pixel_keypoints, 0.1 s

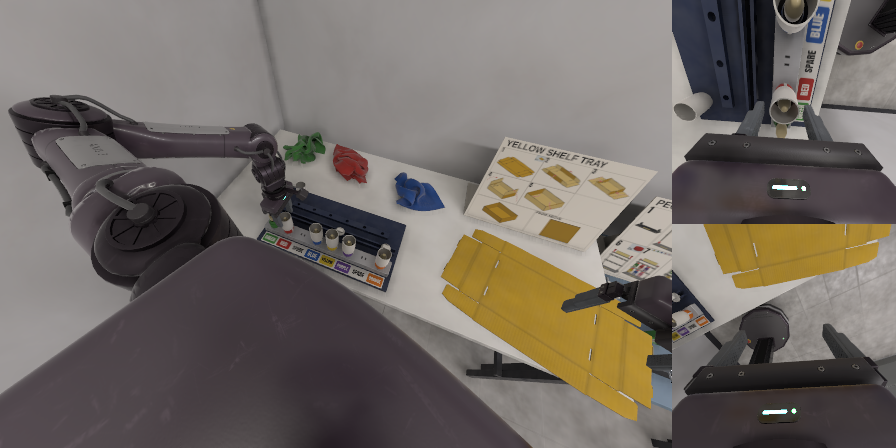R 449 176 364, 0 54 84, 72 58 -38, 110. L -173 -26 751, 0 54 84, -39 77 -50, 56. Base. Head 44 57. Camera 1541, 0 -54 -84

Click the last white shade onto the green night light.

R869639498729617499824709499 L439442477441492479452467481 B500500500 E499500
